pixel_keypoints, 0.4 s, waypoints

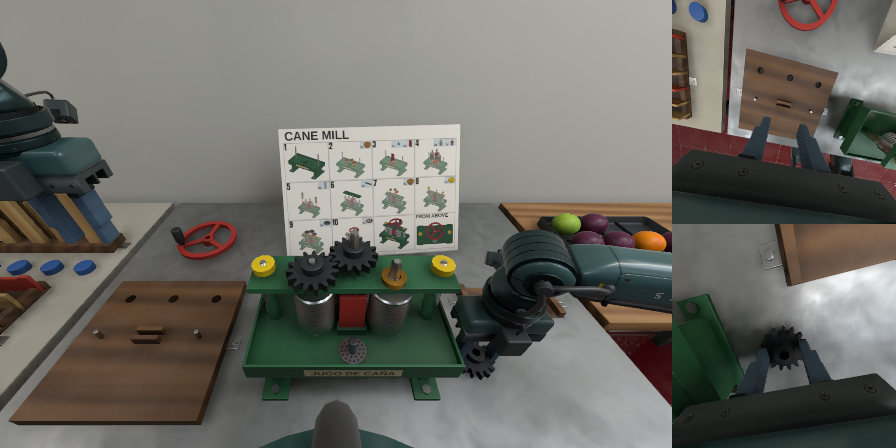R 231 209 429, 0 79 62, 100 0 0, 43. L -329 11 348, 0 79 61, 100 -1 0, 37. Base. Head 0 38. Camera 434, 0 -79 -61

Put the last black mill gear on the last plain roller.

R667624499632687499644687500 L189381501275512501235512501 B500500500 E500500
